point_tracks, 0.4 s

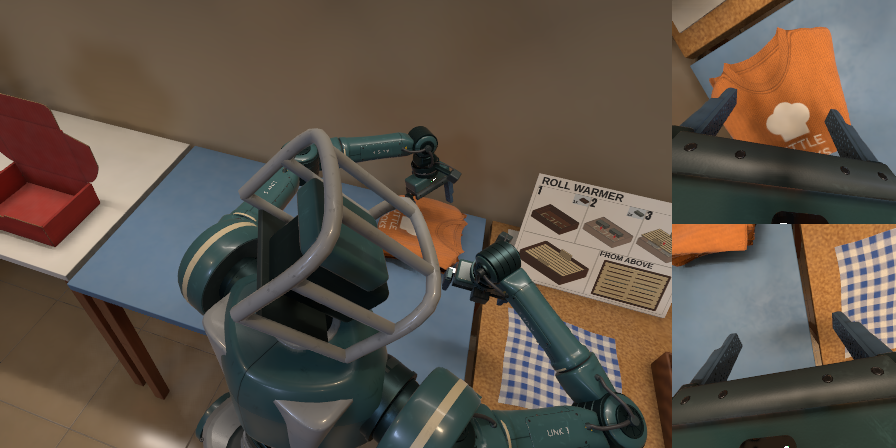R 303 151 981, 7 40 91, 95 25 -18, 110. L 260 -42 1192, 26 75 61, -83 50 -26, 107. Base. Camera 1808, 4 -68 -73
0: (485.0, 275.2, 0.872)
1: (442.7, 283.2, 0.993)
2: (501.7, 299.5, 0.969)
10: (425.7, 170.9, 1.118)
11: (413.0, 219.1, 1.176)
12: (449.5, 196.0, 1.208)
base: (0.000, 0.000, 0.000)

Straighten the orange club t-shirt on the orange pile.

0: (485.1, 275.2, 0.872)
1: (442.8, 283.2, 0.993)
2: (501.8, 299.6, 0.969)
10: (428.4, 176.5, 1.145)
11: (421.8, 225.9, 1.189)
12: (447.8, 198.3, 1.246)
